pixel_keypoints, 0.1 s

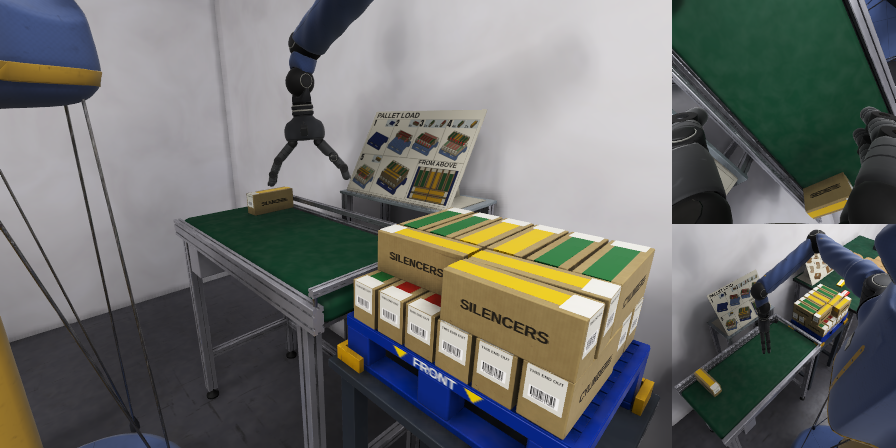R -78 -129 1059, 7 95 29, -100 7 1, 152, tips 0 -108 166, 15 106 168, -15 106 168. Base. Camera 372, -2 -96 -30

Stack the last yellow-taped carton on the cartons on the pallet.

R460370557492427564436433547t500500500i500499499m500501500 B500500500
